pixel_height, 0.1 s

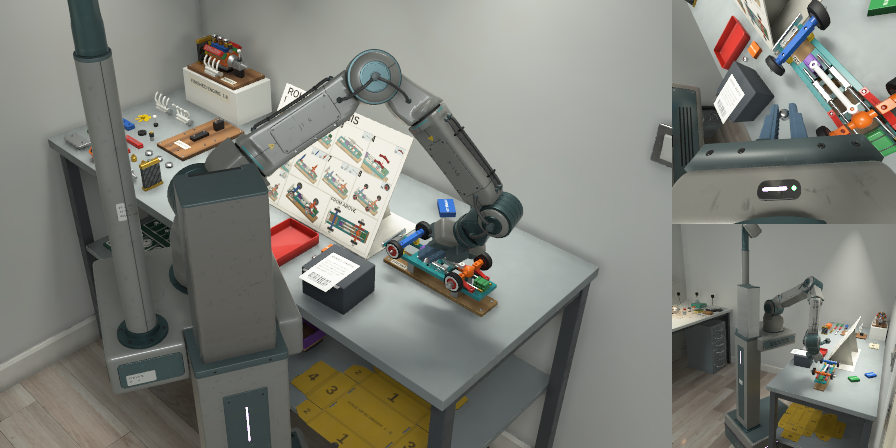R 195 1013 1352, -52 74 42, 85 47 22, 14. Base. Camera 1134, 0 57 82, 100 0 0

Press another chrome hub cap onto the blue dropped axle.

R440243123467513510486 B500500500
